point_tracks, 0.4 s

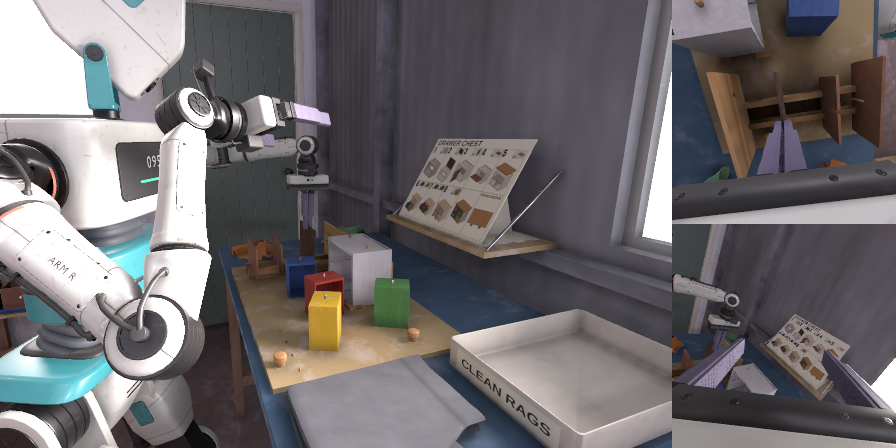R -80 -184 758, 51 -12 85, 84 -17 -52, 128. L -94 4 1271, -2 98 21, -94 6 -34, 3. Base. Camera 448, 0 -98 -22
0: (252.2, 123.7, 0.656)
1: (266.5, 140.3, 0.797)
2: (325.2, 117.8, 0.720)
10: (306.7, 188.0, 1.246)
11: (303.2, 224.4, 1.267)
12: (309.9, 224.0, 1.275)
base: (0.000, 0.000, 0.000)

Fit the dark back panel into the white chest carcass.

10: (306.6, 178.1, 1.238)
11: (303.5, 214.8, 1.260)
12: (309.4, 214.5, 1.267)
